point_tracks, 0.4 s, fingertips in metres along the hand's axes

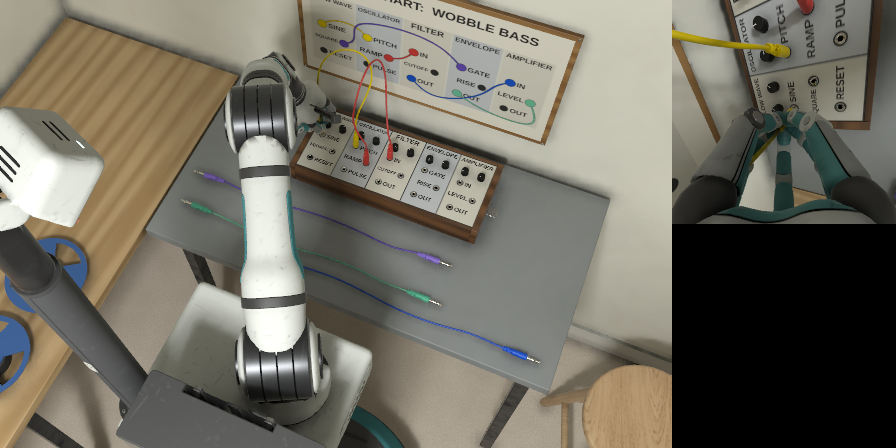R -37 -232 1759, 34 24 91, -94 13 31, 4, tips 0 -10 146, 8 -3 146, 6 9 146, -6 8 146, -11 -3 147. Base. Camera 2347, -3 -48 -88
0: (298.2, 99.2, 1.650)
1: (323.5, 118.7, 1.755)
2: (313.5, 120.5, 1.763)
3 thumb: (0.000, -0.010, 0.146)
4 index: (0.008, -0.003, 0.146)
5 middle: (0.006, 0.009, 0.146)
6 ring: (-0.006, 0.008, 0.146)
7 little: (-0.011, -0.003, 0.147)
base: (0.000, 0.000, 0.000)

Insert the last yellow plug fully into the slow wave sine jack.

0: (299.7, 102.5, 1.665)
1: (334.8, 120.9, 1.762)
2: (305.5, 126.8, 1.784)
3 thumb: (0.000, 0.026, 0.114)
4 index: (-0.036, 0.011, 0.091)
5 middle: (-0.022, -0.030, 0.091)
6 ring: (0.022, -0.030, 0.092)
7 little: (0.036, 0.012, 0.091)
